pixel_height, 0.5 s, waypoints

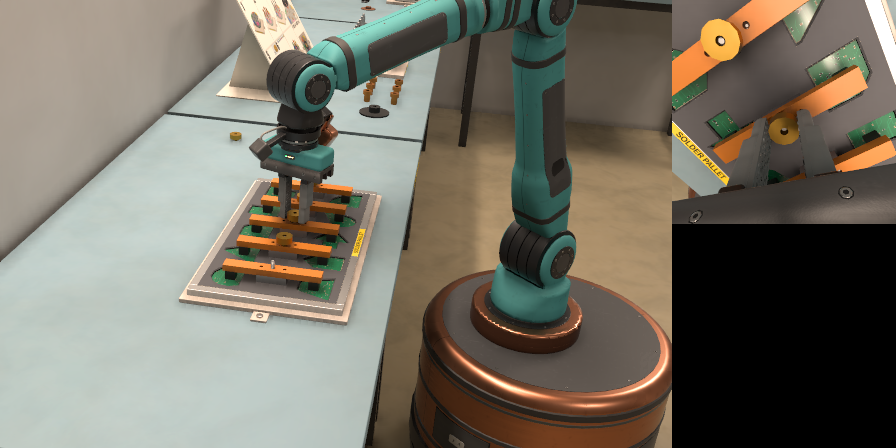R -34 588 1219, -1 100 0, -88 -1 47, 24. Camera 647, 3 44 90, 100 -6 0

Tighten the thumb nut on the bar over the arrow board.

R294211060501523499512
